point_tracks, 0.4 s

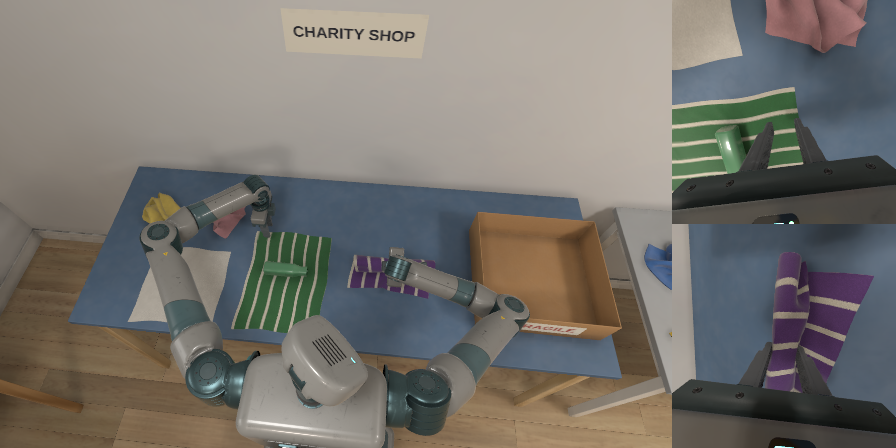R 208 152 1528, 7 7 100, -8 99 -6, 44. L -258 20 1577, 1 53 85, 11 -85 52, 39. Base. Camera 2245, -2 -53 -85
0: (393.9, 265.7, 1.409)
1: (392.2, 255.8, 1.530)
2: (390.9, 273.2, 1.527)
10: (261.9, 210.7, 1.475)
11: (268.5, 221.6, 1.592)
12: (265.5, 234.8, 1.561)
base: (0.000, 0.000, 0.000)

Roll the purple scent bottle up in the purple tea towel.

0: (393.0, 274.5, 1.413)
1: (392.2, 256.9, 1.525)
2: (390.8, 272.2, 1.536)
